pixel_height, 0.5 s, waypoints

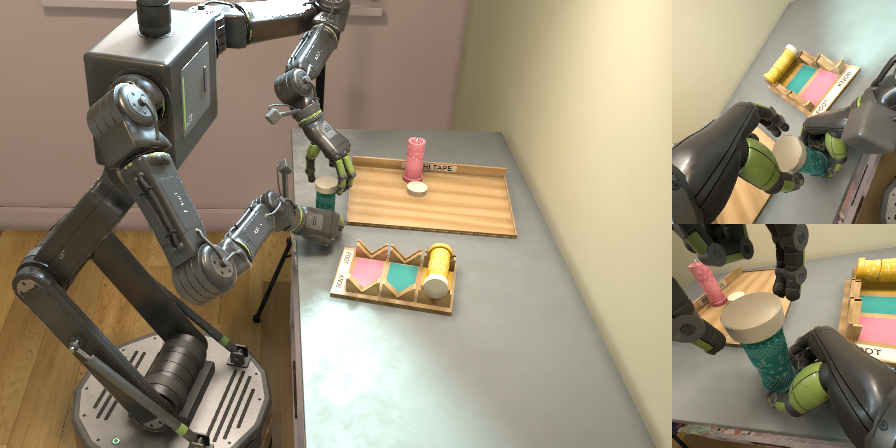R 32 1067 1570, 9 70 71, 99 0 -12, 29, tips 14 16 124, 14 75 125, 6 45 62, -10 43 56, -22 42 51. L 31 952 1573, 1 100 -1, -85 1 53, 62, tips 15 -8 125, 24 -85 125, 7 -85 125, -10 -40 66, -21 -39 60. Base. Camera 1081, 3 56 83, 100 -5 0

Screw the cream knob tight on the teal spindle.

R324225013500500500485t500530493i505470492m500500500r500500499l501499500 L326181128501500500469t500494499i500512500m500512500r500500500l500500500 B500500500
